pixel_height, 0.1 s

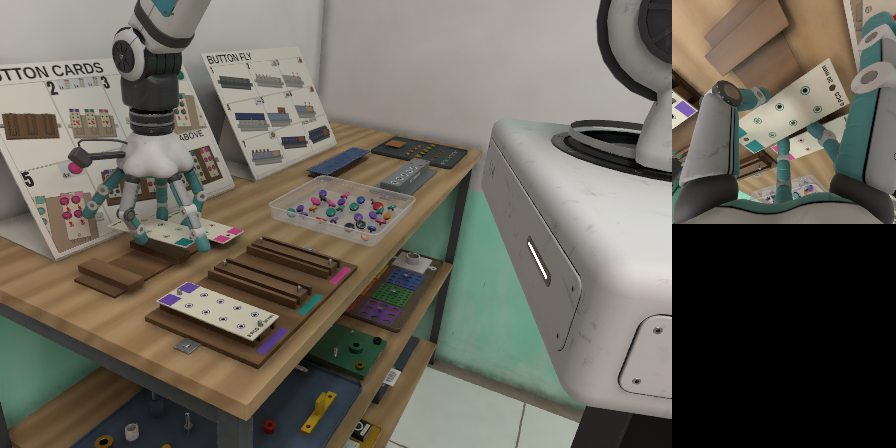R -246 337 697, 0 100 0, 38 0 92, 63, tips 0 -39 147, 106 -35 135, 23 32 147, -24 32 146, -106 -34 135. Base. Camera 393, 3 41 91, 100 -8 0

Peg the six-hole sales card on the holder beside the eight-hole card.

R164225059500481500485t500503499i499500501m499497499r501498499l499500499
